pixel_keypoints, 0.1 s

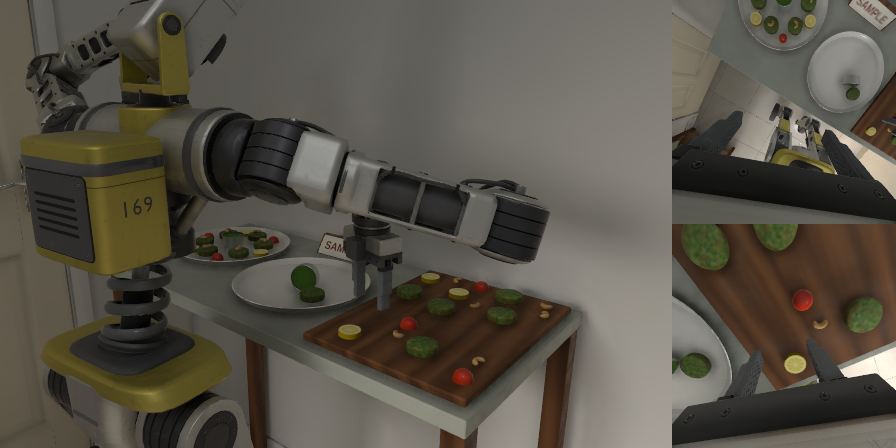R 62 128 994, 0 96 28, 54 23 -81, 61. L -338 -167 1086, 6 92 40, 92 10 -37, 110. Base. Camera 462, 0 -96 -27

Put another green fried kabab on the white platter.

R558519458542608460571633456 L314276500353373500300368500
